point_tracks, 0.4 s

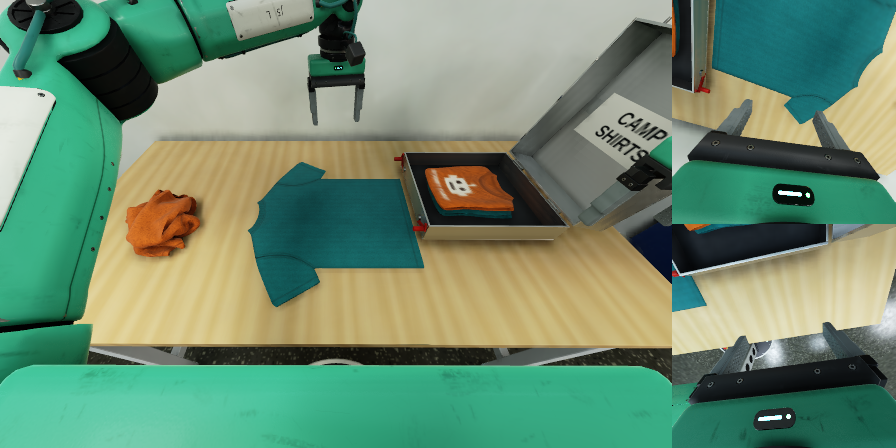R 451 -12 343, 0 64 77, 100 0 0, 110. L 0 -257 538, 0 64 77, -98 14 -12, 90. Base. Head 0 50. Camera 481, 0 -64 -77
0: (736.9, 144.1, 0.251)
1: (586.7, 215.3, 0.344)
2: (671.6, 215.5, 0.343)
10: (335.2, 55.2, 0.446)
11: (312.2, 118.0, 0.531)
12: (357.4, 114.2, 0.545)
base: (0.000, 0.000, 0.000)
head: (0.002, 0.874)

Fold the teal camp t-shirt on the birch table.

0: (736.8, 144.1, 0.251)
1: (586.5, 215.3, 0.344)
2: (671.5, 215.4, 0.343)
10: (323.7, 72.8, 0.490)
11: (307.7, 130.6, 0.568)
12: (342.5, 122.0, 0.597)
base: (0.000, 0.000, -0.001)
